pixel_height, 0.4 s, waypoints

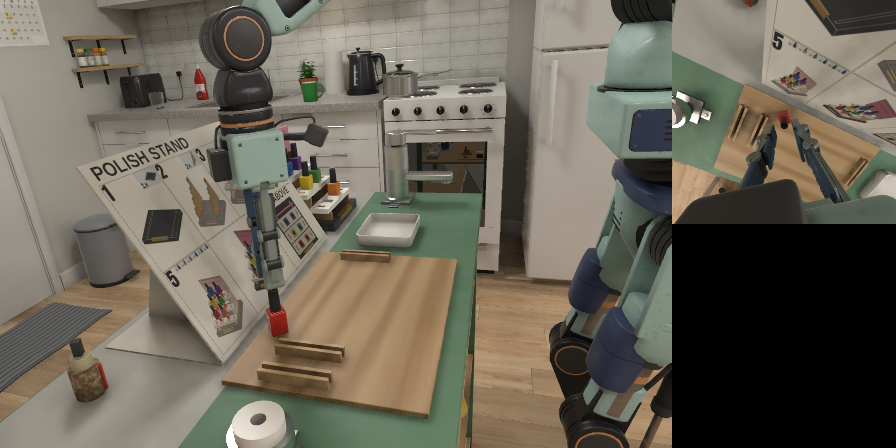R -111 267 562, 0 100 0, -39 0 92, 29. Base. Camera 376, -3 35 93, 100 8 0

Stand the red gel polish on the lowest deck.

R271292070500500500500 B500500500
